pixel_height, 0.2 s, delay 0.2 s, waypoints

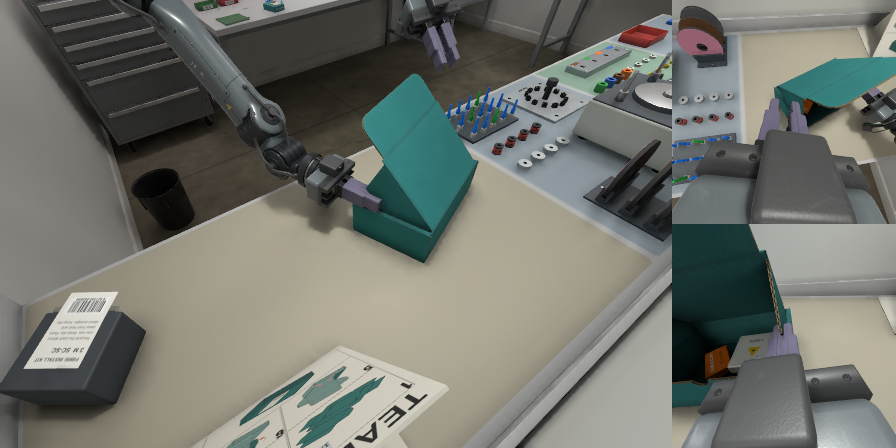R 49 401 406, 83 10 -55, -55 -2 -83, 2. L 198 255 638, 30 61 -73, -95 9 -31, 16. Camera 496, -4 75 66, 100 5 0

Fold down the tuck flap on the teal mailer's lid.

R375202093501499501498 L445055270510532501551
